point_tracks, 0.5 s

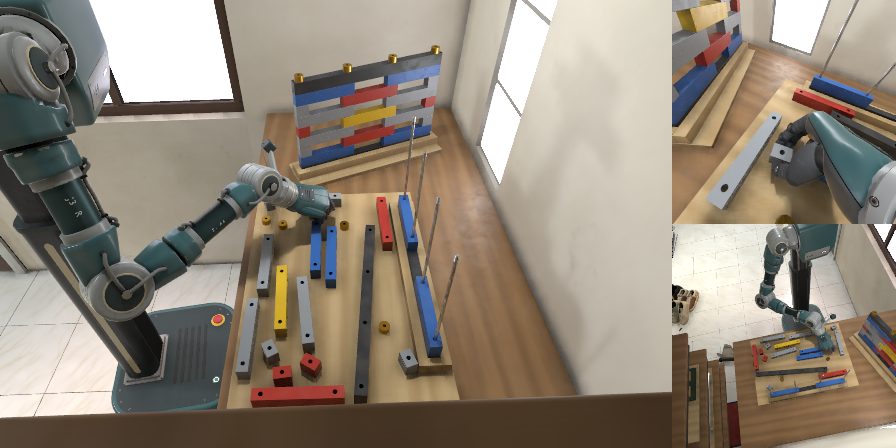R -55 -34 1058, -2 37 93, 100 -8 5, 19, tips 15 28 125, 24 62 126, 7 63 126, -10 40 66, -21 39 60. Base. Camera 743, -2 -72 -70
0: (311.0, 187.4, 0.947)
1: (304.8, 210.0, 1.057)
2: (320.7, 208.7, 1.059)
3: (0.015, 0.028, 0.125)
4: (0.024, 0.062, 0.126)
5: (0.007, 0.063, 0.126)
6: (-0.010, 0.040, 0.066)
7: (-0.021, 0.039, 0.060)
base: (0.000, 0.000, 0.000)

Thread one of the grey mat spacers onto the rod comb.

0: (311.4, 173.4, 0.919)
1: (308.6, 197.8, 1.030)
2: (317.8, 197.1, 1.031)
3: (0.017, 0.046, 0.119)
4: (0.022, 0.053, 0.123)
5: (0.006, 0.056, 0.121)
6: (-0.010, 0.040, 0.062)
7: (-0.020, 0.039, 0.057)
